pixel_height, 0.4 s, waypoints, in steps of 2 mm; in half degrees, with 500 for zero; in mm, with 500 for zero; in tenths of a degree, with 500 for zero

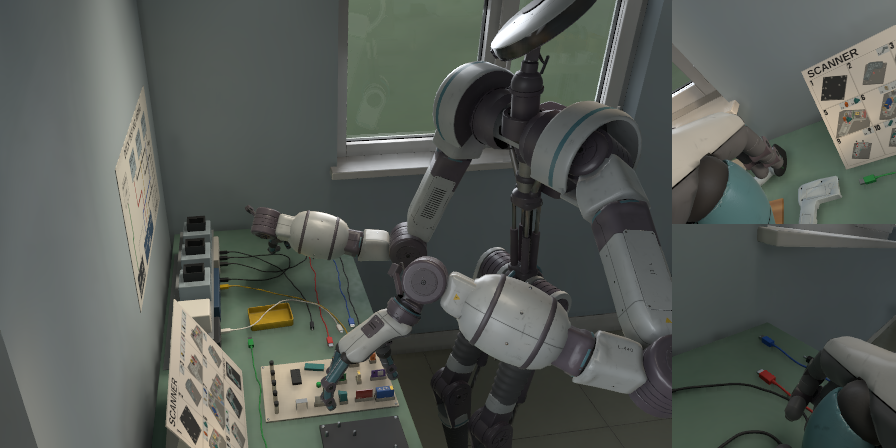R -173 1127 1853, -20 92 35, 80 -5 60, 14, tips 24 34 133, 26 82 135, 9 55 93. L 54 860 911, 0 100 0, 89 0 46, 119, tips 21 14 152, 30 -130 154, 6 -130 154. Base. Camera 1911, 0 49 87, 100 -1 0

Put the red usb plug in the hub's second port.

R300239384498553508499t500500500i500500501m500499499 Lt500500500 B500500500
